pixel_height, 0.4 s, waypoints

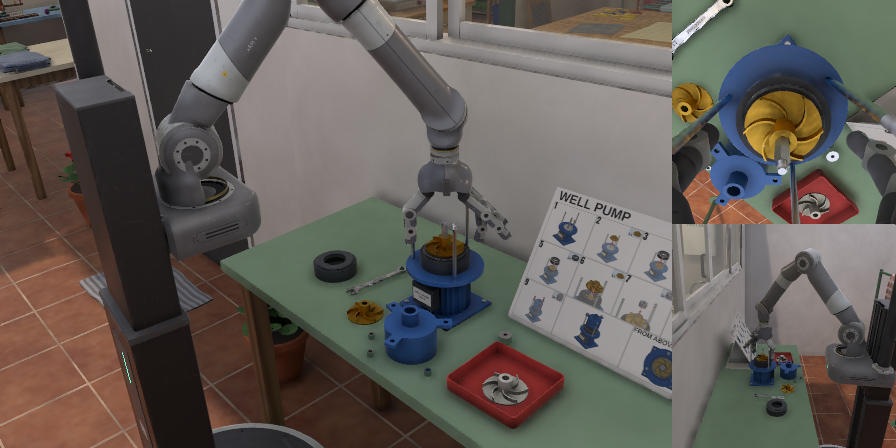R 183 707 1306, 0 100 0, 100 0 -8, 123, tips 0 -75 176, 30 124 157, 0 72 179, -30 124 157. Camera 891, -4 45 89, 100 8 0

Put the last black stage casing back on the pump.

R444229193500500500501t500500500i500500501m500501500r500500500
